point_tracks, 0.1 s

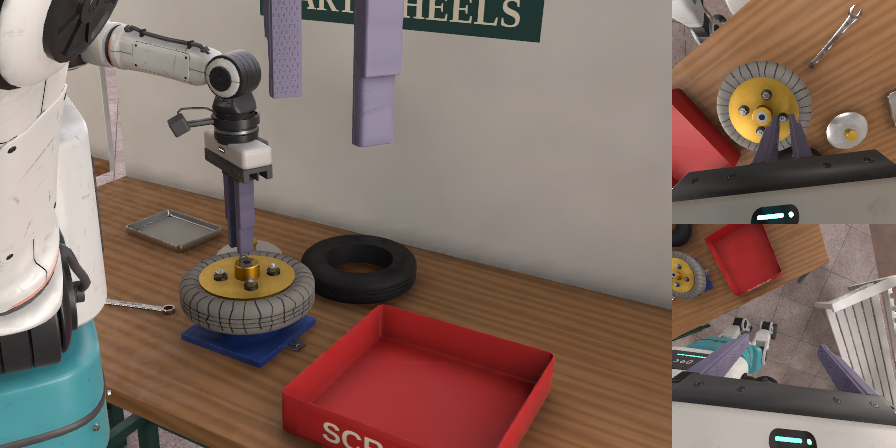R -8 -86 531, -1 92 39, 44 35 -82, 128. L -146 27 1176, -1 92 39, -56 -33 76, 18. Base. Camera 620, 1 -92 -39
0: (324.1, -86.3, 0.484)
1: (282.2, 78.9, 0.592)
2: (375.1, 126.3, 0.470)
10: (236.7, 166.7, 1.129)
11: (234.3, 236.5, 1.190)
12: (245.7, 245.0, 1.161)
base: (0.000, 0.000, 0.000)

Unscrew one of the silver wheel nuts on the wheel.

0: (324.5, -86.3, 0.484)
1: (282.5, 78.9, 0.592)
2: (375.5, 126.5, 0.470)
10: (239.9, 177.4, 1.136)
11: (242.6, 247.9, 1.192)
12: (243.4, 253.3, 1.174)
